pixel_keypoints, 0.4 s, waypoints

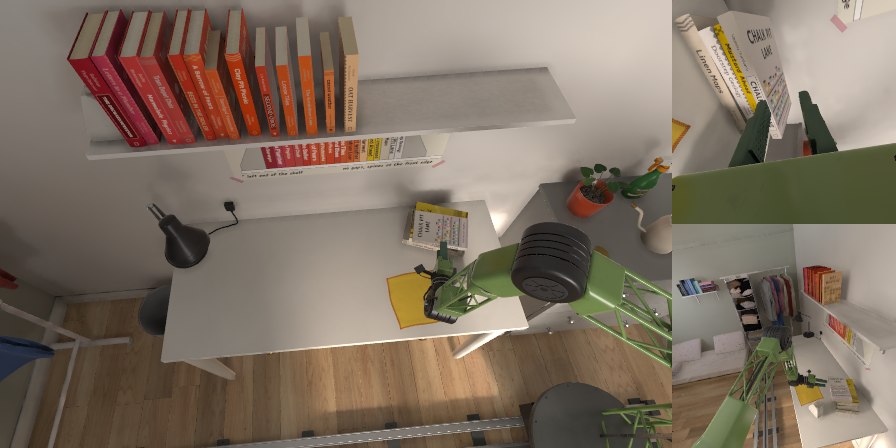R 371 80 1296, 19 -73 66, 3 -67 -75, 37. Base. Camera 2093, -2 -50 -87

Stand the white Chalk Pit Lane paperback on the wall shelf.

R600577552599540542604527532 B500500500
